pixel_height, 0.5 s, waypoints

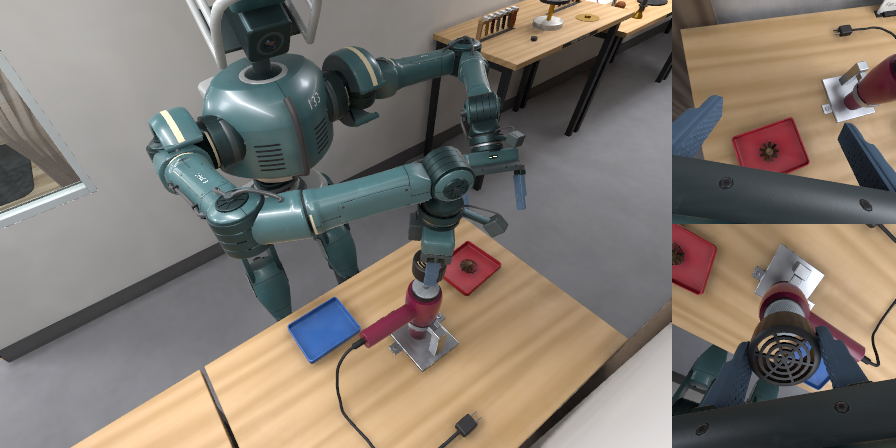R 132 553 419, 0 100 0, -18 0 -98, 59. L 294 577 579, 9 75 -66, -99 0 -14, 110. Base. Camera 812, -5 72 69, 100 7 0

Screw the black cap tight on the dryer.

R427280208500489500490 L492208234 B500500500
